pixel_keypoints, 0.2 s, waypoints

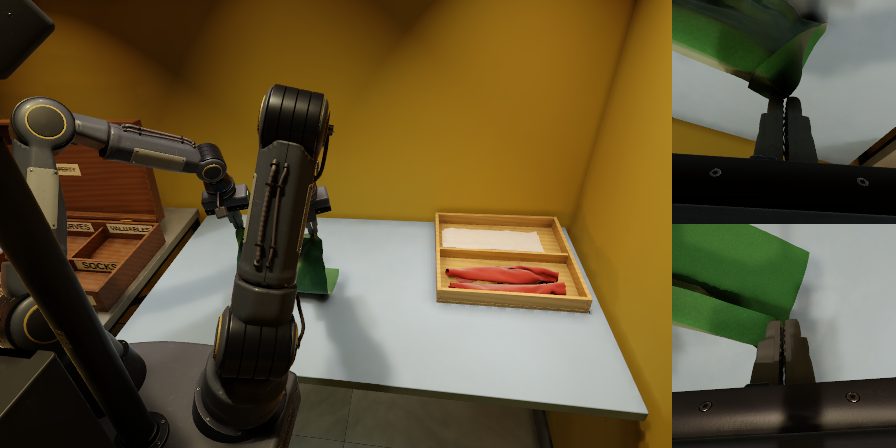R -61 11 1103, 12 62 78, 97 -25 5, 2. L -259 -2 1146, 12 61 78, -99 17 2, 1. Base. Camera 1634, -7 -83 -56

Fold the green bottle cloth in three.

R465490494471536494477534494 L385484494398528494403527494 B500500500
